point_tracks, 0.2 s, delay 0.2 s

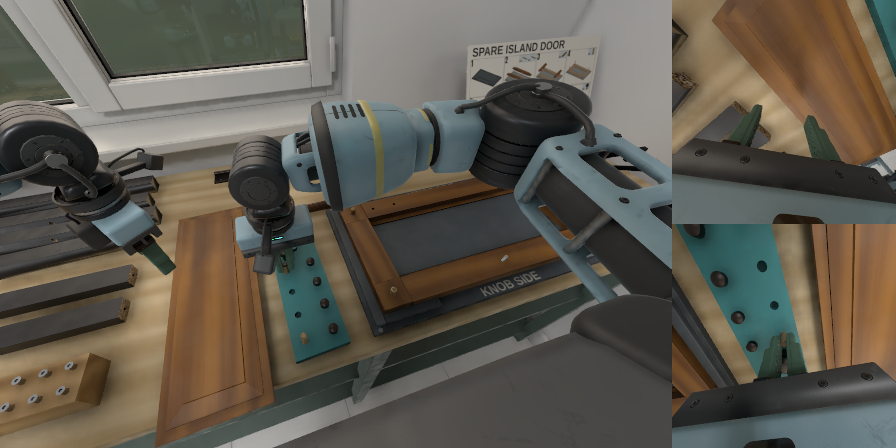R -95 74 470, -1 66 75, -96 21 -20, 9. L -303 53 421, 0 66 75, 83 42 -37, 60. Base. Head -17 49. Camera 442, 0 -66 -75
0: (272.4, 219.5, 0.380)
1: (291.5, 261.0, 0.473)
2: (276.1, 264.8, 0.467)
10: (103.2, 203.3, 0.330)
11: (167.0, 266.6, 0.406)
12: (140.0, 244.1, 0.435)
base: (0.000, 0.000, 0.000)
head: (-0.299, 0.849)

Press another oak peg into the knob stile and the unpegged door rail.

0: (271.3, 203.9, 0.356)
1: (289.2, 251.4, 0.448)
2: (277.8, 254.0, 0.444)
head: (-0.297, 0.849)
